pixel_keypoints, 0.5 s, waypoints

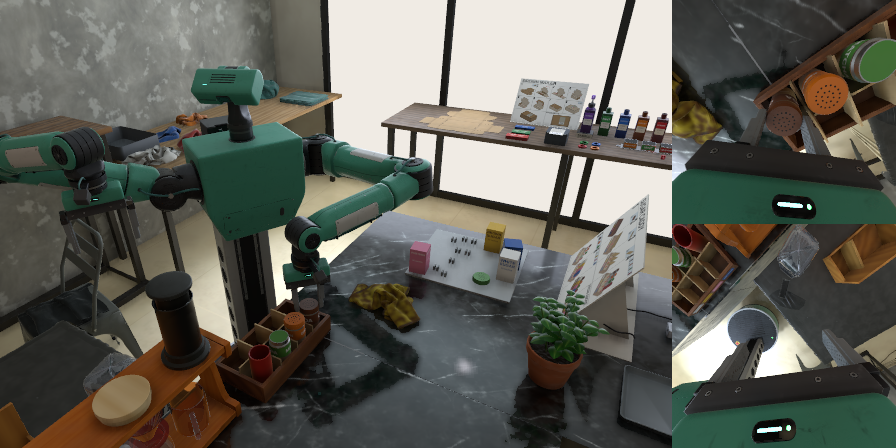R -497 34 1006, 3 87 49, -87 26 -41, 110. L -70 206 1193, 3 87 49, -97 15 -21, 52. Base. Camera 863, -3 -87 -49

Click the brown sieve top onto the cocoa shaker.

R256449498303512498239536498 L469562501460622502483616501 B500500500
